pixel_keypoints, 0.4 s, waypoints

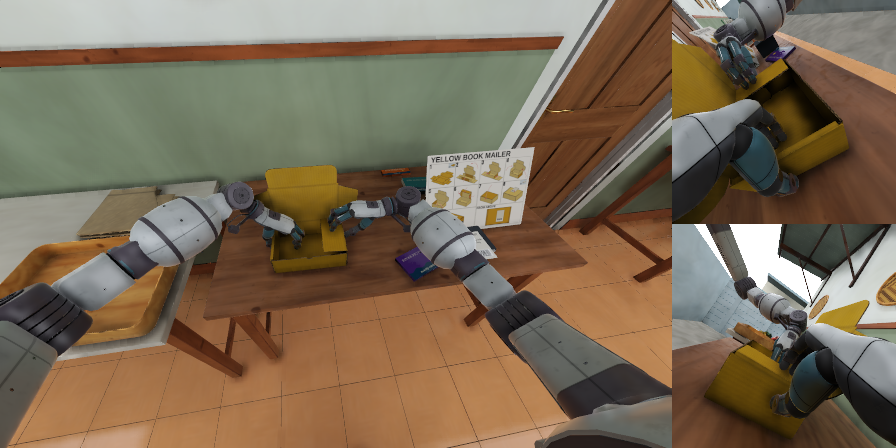R 16 20 800, -67 57 49, -74 -39 -55, 48, tips 22 22 154, 30 90 155, 5 90 154. L -190 77 825, -4 69 73, -99 8 -12, 61, tips 21 -17 153, 30 -102 154, 6 -96 154. Base. Head -9 47. Camera 1460, 0 -68 -73

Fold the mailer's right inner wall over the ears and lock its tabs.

R520480507510516516496510533t500507499i500495499m500498500 L444500511439534510457532509t500495500i500502500m500500500
